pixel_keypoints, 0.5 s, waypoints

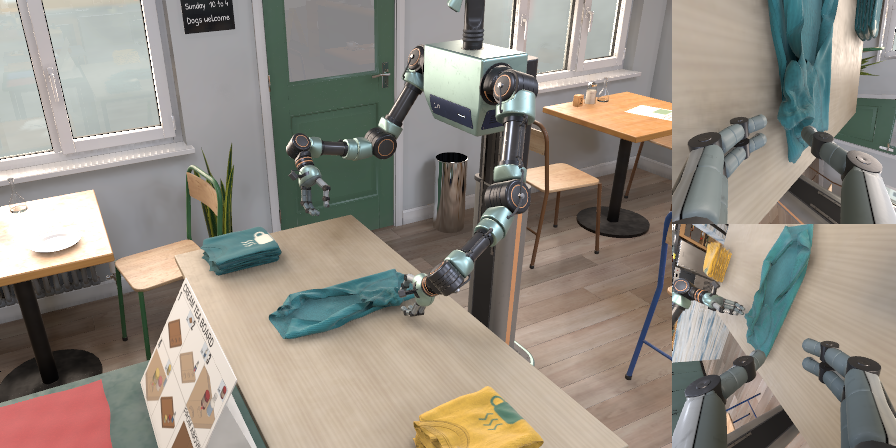R -53 -55 2055, 32 90 -30, -67 44 60, 40, tips 0 -29 146, 12 28 147, -12 28 147. L 203 216 1802, -34 33 88, -20 -94 28, 38, tips 0 28 146, 12 -27 146, -12 -27 147. Base. Camera 1035, -4 -90 -43

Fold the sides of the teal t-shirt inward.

R472427500490467499476481501t500500500i500500500m500500500 L585599507561598506570630507t500499500i500500500m500500500 B500500500
